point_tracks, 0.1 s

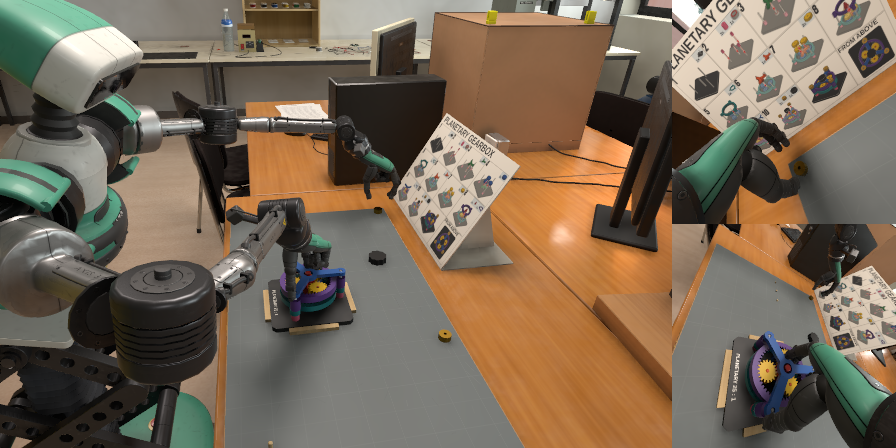R -68 114 933, -1 90 43, 34 -41 85, 88, tips 15 -2 124, 24 101 125, 6 101 125, -10 43 56, -22 42 51. L 126 -85 1339, -2 87 48, -99 7 -15, 47, tips 15 -16 124, 24 -78 125, 6 -78 125, -10 -41 66, -21 -39 59. Base. Camera 1377, 2 -87 -49
0: (299.4, 226.3, 0.881)
1: (289.7, 294.5, 0.887)
2: (311.2, 266.8, 0.979)
3: (0.015, -0.002, 0.124)
4: (0.024, 0.101, 0.125)
5: (0.006, 0.101, 0.125)
6: (-0.010, 0.043, 0.056)
7: (-0.022, 0.042, 0.051)
10: (381.7, 153.9, 1.281)
11: (367.5, 194.0, 1.334)
12: (390.3, 192.7, 1.344)
13: (0.015, -0.016, 0.124)
14: (0.024, -0.078, 0.125)
15: (0.006, -0.078, 0.125)
16: (-0.010, -0.041, 0.066)
17: (-0.021, -0.039, 0.059)
base: (0.000, 0.000, 0.000)

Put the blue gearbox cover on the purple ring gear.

0: (298.7, 229.4, 0.885)
1: (290.6, 295.2, 0.898)
2: (309.1, 271.2, 0.977)
3: (0.017, 0.013, 0.125)
4: (0.023, 0.094, 0.126)
5: (0.005, 0.095, 0.125)
6: (-0.011, 0.043, 0.056)
7: (-0.021, 0.041, 0.051)
10: (381.5, 153.8, 1.281)
11: (367.4, 194.0, 1.334)
12: (390.1, 192.6, 1.344)
13: (0.015, -0.015, 0.124)
14: (0.024, -0.079, 0.125)
17: (-0.021, -0.040, 0.059)
